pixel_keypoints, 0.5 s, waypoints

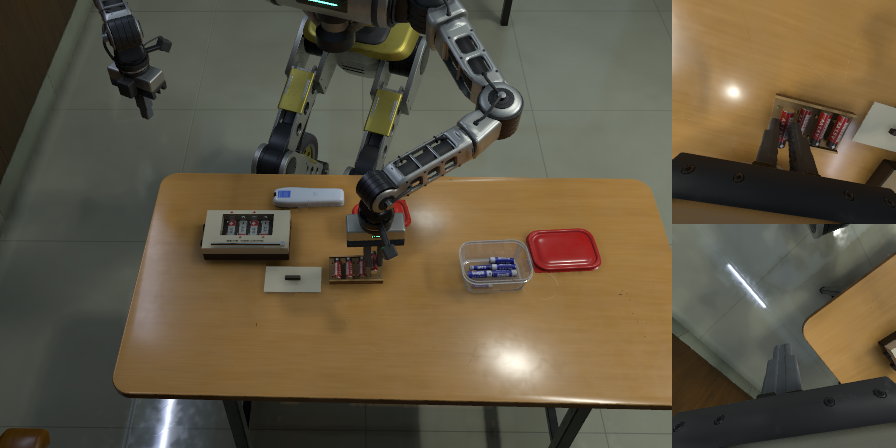R -415 -246 1606, 1 63 77, 89 35 -30, 0. L 77 72 1487, 1 63 78, -100 3 -1, 13. Base. Camera 1755, -1 -64 -77

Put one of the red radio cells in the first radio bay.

R299267500307329501316335500 L511467493507529491515521496 B500500500
